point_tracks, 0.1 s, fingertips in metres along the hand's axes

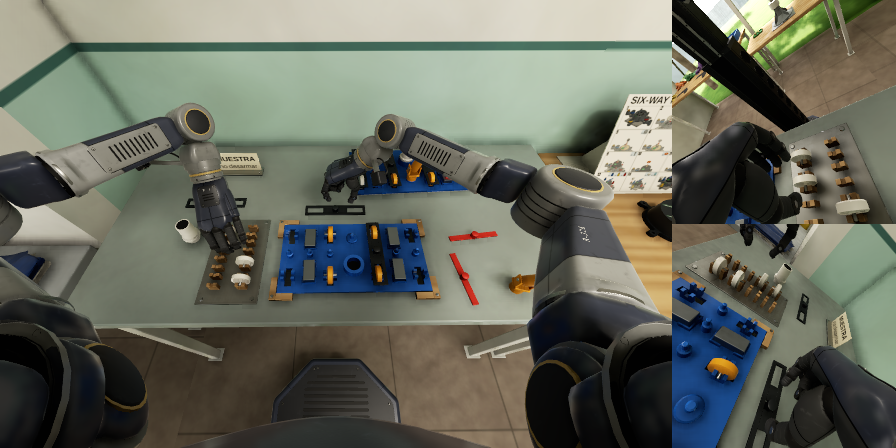R 10 -70 692, 0 58 82, -99 -9 6, 28, tips 14 17 124, 15 76 126, 6 44 74, -10 41 65, -22 40 58. L -252 29 566, 0 57 82, -29 -79 55, 40, tips 15 -19 124, 21 -74 125, 4 -74 125, -13 -75 121, -28 -77 110. Base. Head 0 55. Camera 1446, 0 -57 -82
0: (339.2, 164.2, 0.594)
1: (347.2, 198.4, 0.691)
2: (329.8, 197.0, 0.694)
3 thumb: (0.014, 0.017, 0.124)
4 index: (0.015, 0.076, 0.126)
5 middle: (0.006, 0.044, 0.074)
6 ring: (-0.010, 0.041, 0.065)
7 little: (-0.022, 0.040, 0.058)
10: (200.1, 201.9, 0.467)
11: (222.9, 225.5, 0.582)
12: (224.0, 247.1, 0.550)
13 thumb: (0.015, -0.019, 0.124)
14 index: (0.021, -0.074, 0.125)
15 middle: (0.004, -0.074, 0.125)
16 ring: (-0.013, -0.075, 0.121)
17 little: (-0.028, -0.077, 0.110)
base: (0.000, 0.000, 0.000)
head: (0.001, 0.959)

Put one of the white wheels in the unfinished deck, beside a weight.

0: (334.8, 164.1, 0.615)
1: (343.2, 196.3, 0.713)
2: (326.4, 196.4, 0.713)
5 middle: (0.006, 0.044, 0.073)
6 ring: (-0.010, 0.040, 0.065)
7 little: (-0.021, 0.039, 0.059)
10: (209.3, 211.1, 0.474)
11: (233.2, 232.3, 0.590)
12: (228.4, 255.0, 0.555)
16 ring: (-0.013, -0.074, 0.121)
head: (0.000, 0.958)
